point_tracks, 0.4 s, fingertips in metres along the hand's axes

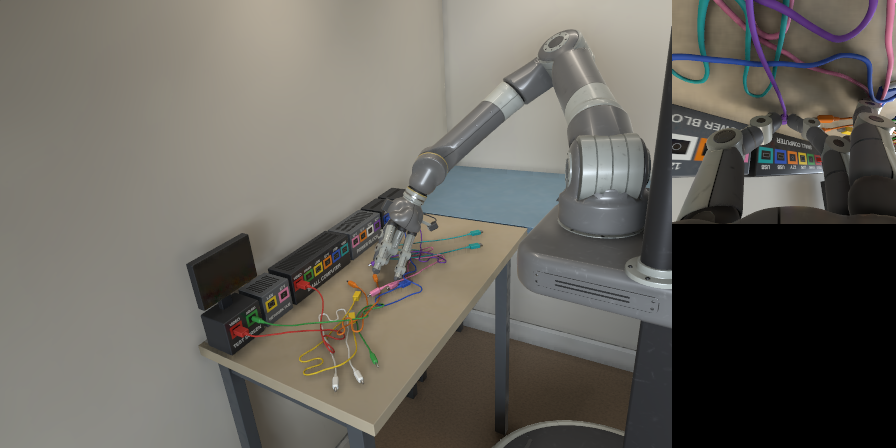R 122 89 1333, -45 86 24, 11 33 -94, 6, tips 0 -15 175, 30 104 173, 0 14 178, -30 100 175. Base. Camera 653, -13 -91 -40
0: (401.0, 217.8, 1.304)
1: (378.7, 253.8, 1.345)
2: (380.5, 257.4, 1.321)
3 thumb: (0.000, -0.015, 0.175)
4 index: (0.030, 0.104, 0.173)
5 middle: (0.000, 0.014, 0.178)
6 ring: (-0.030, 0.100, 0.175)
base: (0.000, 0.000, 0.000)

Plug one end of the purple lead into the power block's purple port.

0: (401.3, 218.8, 1.303)
1: (378.5, 253.9, 1.350)
2: (380.8, 258.8, 1.318)
3 thumb: (0.000, -0.022, 0.175)
4 index: (0.030, 0.120, 0.161)
5 middle: (0.000, 0.019, 0.177)
6 ring: (-0.030, 0.118, 0.162)
